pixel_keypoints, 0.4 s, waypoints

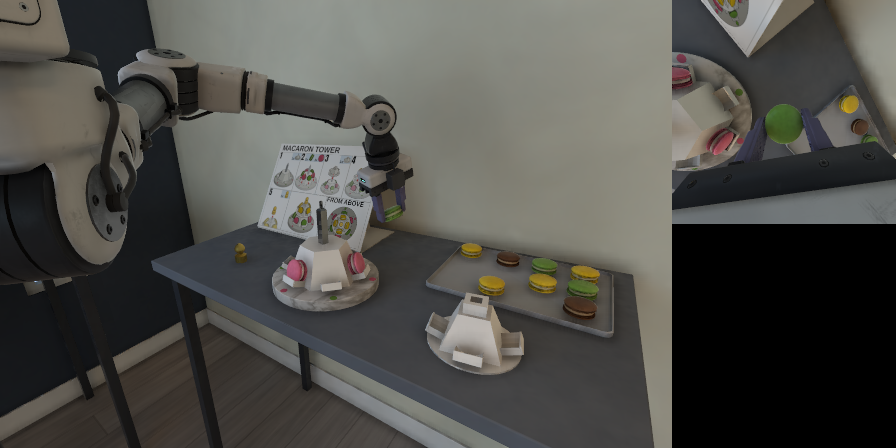R 126 -30 774, 22 80 56, 84 -44 30, 47. Base. Camera 1225, -5 -94 -32

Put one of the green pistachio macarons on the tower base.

R479388567494468520509449537 B500500500
